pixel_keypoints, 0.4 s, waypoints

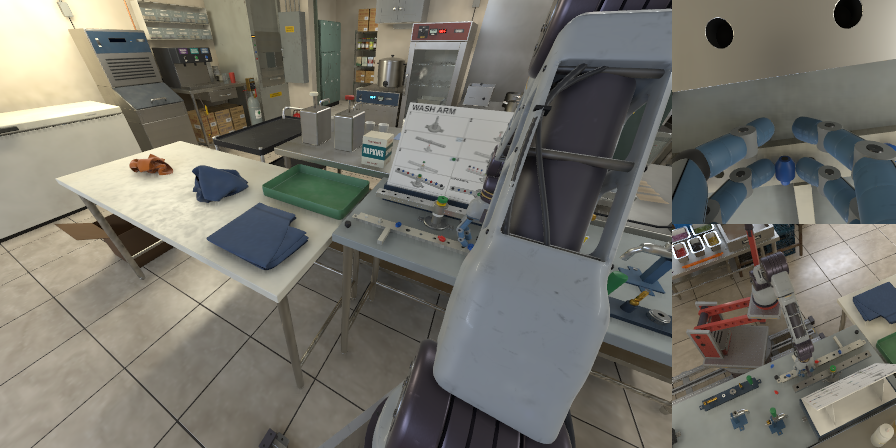R 414 53 731, 1 79 61, 81 35 -47, 13, tips 18 -15 146, 18 14 146, -18 17 147, -18 -16 146. Base. Head -31 37. Camera 1388, 0 -80 -60

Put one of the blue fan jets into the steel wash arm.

R651462470633507483640512492t500506498i500493497m500491496r500508498 B500500500
